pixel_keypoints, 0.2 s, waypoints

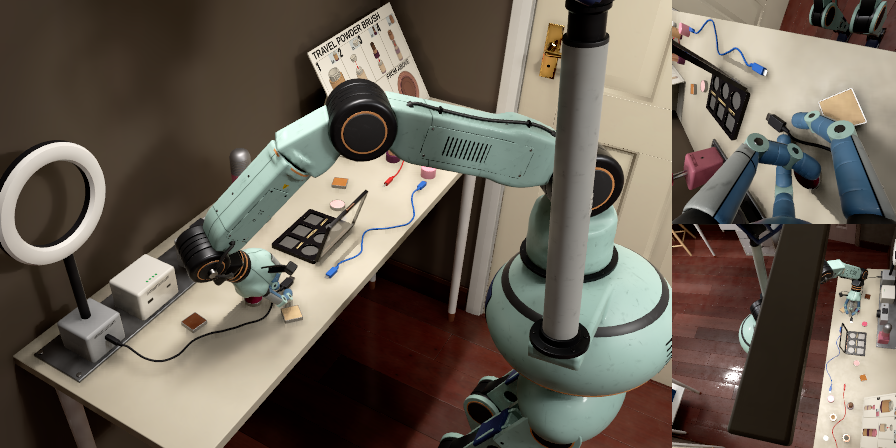R -105 119 1377, 47 28 84, -48 88 -2, 28, tips 0 28 103, 16 9 146, -17 9 146. Base. Camera 1084, 0 -80 -60

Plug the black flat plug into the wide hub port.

R412568512451574511440602511t500500500i500500500m500500500 B500500500
